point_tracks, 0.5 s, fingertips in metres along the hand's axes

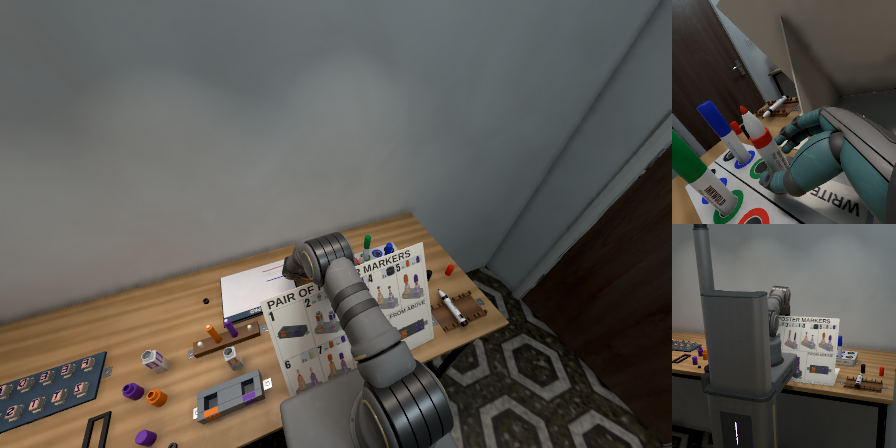R 79 149 846, 74 -17 65, 62 55 -56, 33, tips 13 17 104, 20 62 105, 6 62 105. Base. Camera 762, 0 -72 -69
0: (331.8, 280.3, 0.767)
1: (353.9, 263.5, 0.860)
2: (364.7, 274.0, 0.831)
3 thumb: (0.013, 0.017, 0.104)
4 index: (0.020, 0.062, 0.105)
5 middle: (0.006, 0.062, 0.105)
base: (0.000, 0.000, 0.000)

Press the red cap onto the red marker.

0: (328.4, 278.9, 0.748)
1: (351.1, 262.1, 0.842)
2: (362.1, 272.3, 0.813)
4 index: (0.020, 0.061, 0.105)
